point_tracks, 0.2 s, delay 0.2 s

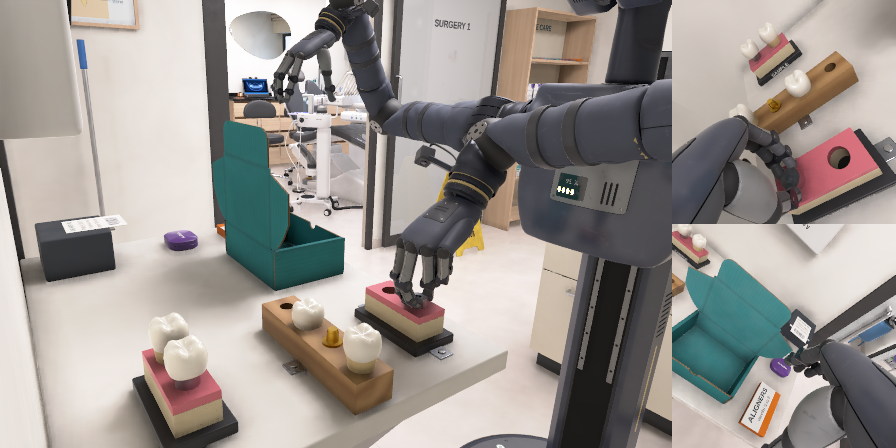R -56 -262 981, -2 95 30, -79 16 -59, 96, tips 15 -12 123, 21 106 124, 4 106 125, -13 107 122, -28 104 102. L 112 95 641, -2 96 30, 79 -16 59, 15, tips 15 -30 124, 24 -62 125, 6 -59 124, -10 -40 61, -21 -39 55. Camera 346, 2 -95 -30
0: (308.3, 33.1, 0.945)
1: (330.5, 95.4, 1.015)
2: (283.9, 95.9, 0.947)
3: (0.015, -0.012, 0.123)
4: (0.021, 0.106, 0.124)
5: (0.004, 0.106, 0.125)
6: (-0.013, 0.107, 0.122)
7: (-0.028, 0.104, 0.102)
10: (425.6, 207.8, 0.606)
11: (427.3, 290.5, 0.652)
12: (409.4, 297.0, 0.631)
13: (0.015, -0.030, 0.124)
14: (0.024, -0.062, 0.125)
15: (0.006, -0.059, 0.124)
16: (-0.010, -0.040, 0.061)
17: (-0.021, -0.039, 0.055)

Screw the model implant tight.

0: (308.0, 33.3, 0.945)
1: (330.3, 95.5, 1.015)
2: (283.7, 96.0, 0.947)
10: (425.0, 208.1, 0.606)
11: (425.1, 293.4, 0.644)
12: (410.9, 294.3, 0.640)
13: (0.017, -0.053, 0.117)
14: (0.022, -0.052, 0.121)
15: (0.006, -0.052, 0.121)
16: (-0.009, -0.040, 0.057)
17: (-0.021, -0.040, 0.053)
